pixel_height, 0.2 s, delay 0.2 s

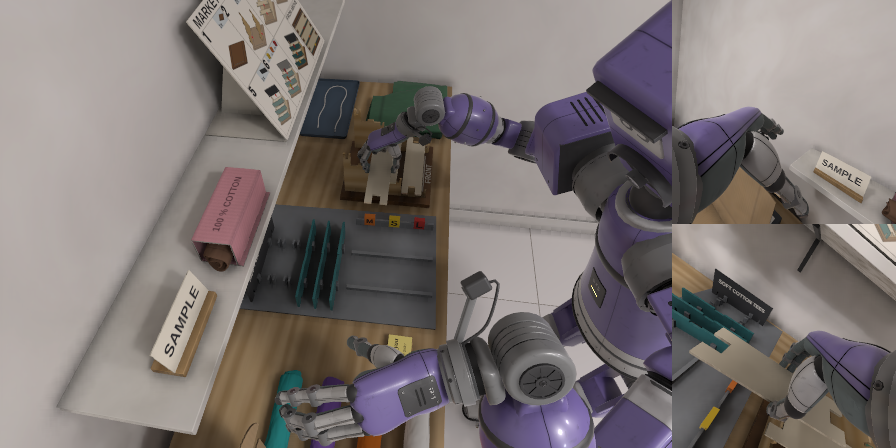R 75 849 884, -3 100 -2, -99 -3 15, 53, tips 15 12 124, 23 80 125, 6 80 125, -10 42 56. L -40 508 196, -73 55 41, 63 31 71, 96, tips 15 12 123, 21 -106 124, 4 -106 125, -13 -107 122. Base. Camera 1026, -4 77 63, 100 5 0

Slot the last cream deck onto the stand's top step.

R374145165498501500485t501518498i499491499m499491498r500499500 L323370518500500500500 B500500500
